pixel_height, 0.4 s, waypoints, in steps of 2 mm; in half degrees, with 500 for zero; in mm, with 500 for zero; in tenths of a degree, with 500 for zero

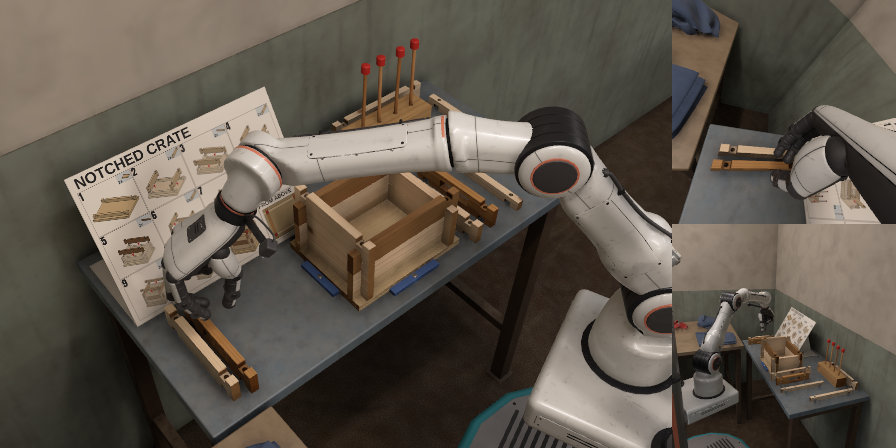R -205 997 779, 12 99 4, -97 13 -21, 20, tips 21 46 177, 34 87 178, 9 88 178, -14 57 94, -30 55 84. Base. Camera 1925, 0 72 69, 100 0 0

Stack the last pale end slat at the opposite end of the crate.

R194331443498445499499t500501500i500500500m500500500r500500500l500500500 B500500500
